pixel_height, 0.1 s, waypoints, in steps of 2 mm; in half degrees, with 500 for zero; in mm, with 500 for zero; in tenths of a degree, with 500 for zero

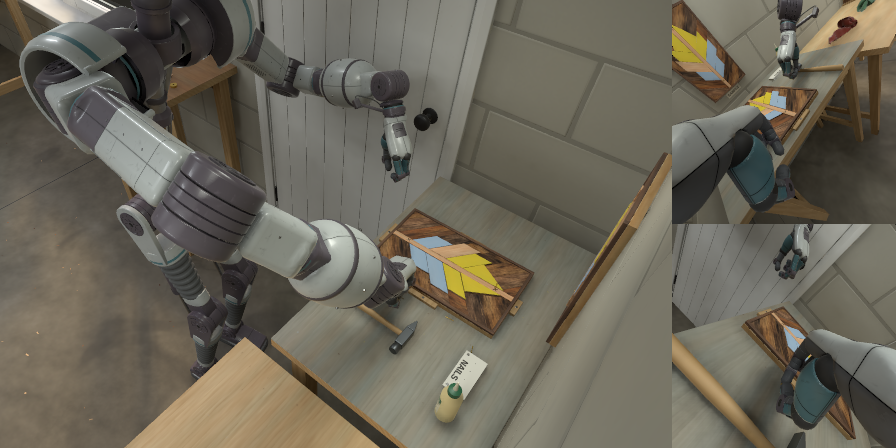R 186 1006 709, 21 98 1, 46 -10 88, 0, tips 24 49 133, 28 66 135, 9 55 81. L 191 949 1104, 0 100 0, -35 0 94, 8, tips 24 -38 133, 26 -78 135, 9 -55 93. Base. Camera 1897, 2 73 69, 100 -3 0

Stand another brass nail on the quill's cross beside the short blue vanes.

R399295446500499500500t501503499i501497499m500500500 L391173474501501500499t500500500i500501501m500500500 B500500499
